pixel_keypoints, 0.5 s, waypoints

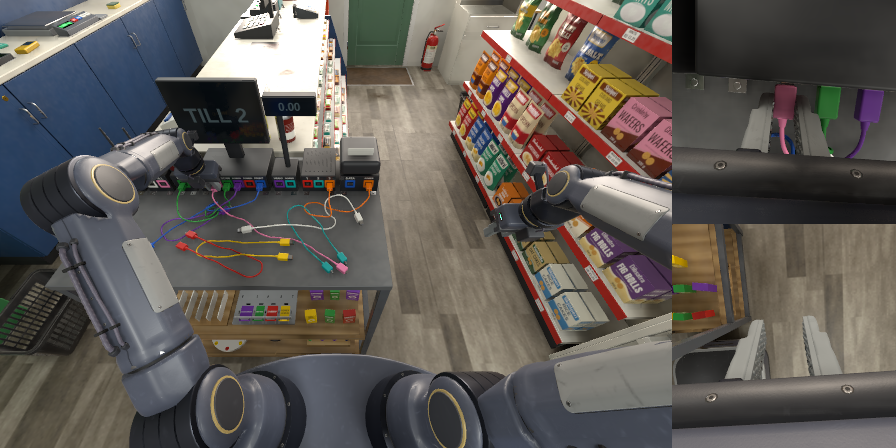R 382 18 616, 0 31 95, 100 -1 1, 31. L -392 -119 834, 0 32 95, 100 0 0, 17. Base. Head 0 52. Camera 1506, 0 -62 -78

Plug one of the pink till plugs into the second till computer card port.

R696483498648510499670510499 L360409512382437513376436512 B499500501 E500499
